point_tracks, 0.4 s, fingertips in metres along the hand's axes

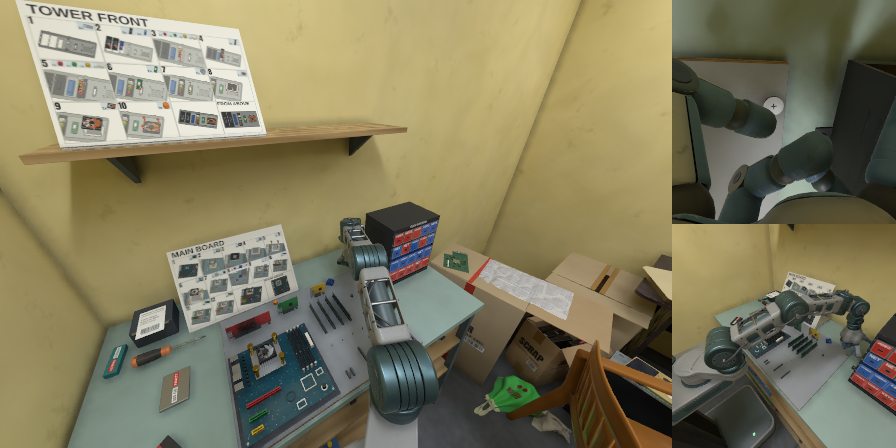R 94 213 1055, 12 78 62, 98 1 -20, 23, tips 0 -21 127, 124 0 138, 0 21 127, 24 0 98. Base. Camera 740, 0 -88 -48
0: (353.3, 250.3, 0.981)
1: (350.5, 268.1, 1.059)
2: (359.6, 268.5, 1.050)
3 thumb: (0.000, -0.021, 0.127)
4 index: (0.124, 0.000, 0.138)
5 middle: (0.000, 0.021, 0.127)
6 ring: (0.024, 0.000, 0.098)
base: (0.000, 0.000, 0.000)

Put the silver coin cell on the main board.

0: (353.1, 252.9, 0.987)
1: (350.2, 270.2, 1.066)
2: (359.4, 270.7, 1.057)
6 ring: (0.023, 0.000, 0.099)
